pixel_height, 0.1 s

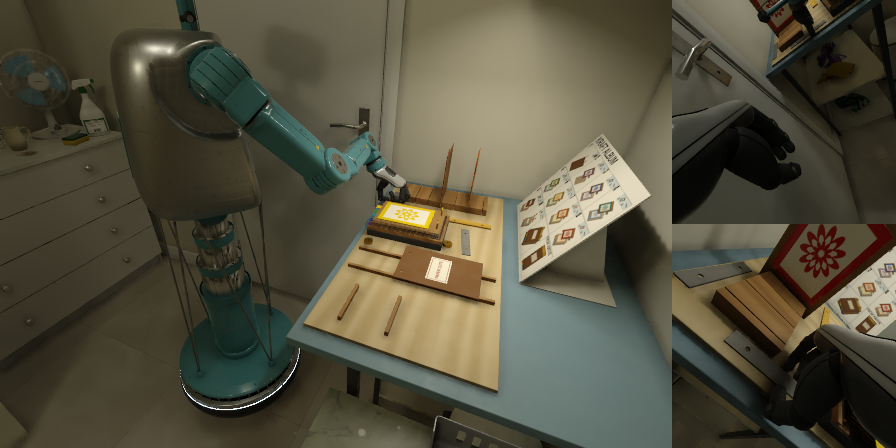R 188 536 1006, 0 100 0, 92 0 -39, 12, tips 17 28 106, 18 66 107, 6 44 74. L -161 478 1235, 0 100 0, -100 0 -1, 15, tips 15 -32 124, 21 -62 125, 4 -62 126. Base. Camera 540, 0 52 85, 100 1 0

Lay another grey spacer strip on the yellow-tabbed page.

R391203004500500500495t500504501i500496501m499500499 L294163062500500500499t500500500i499500500m500500500 B500500500
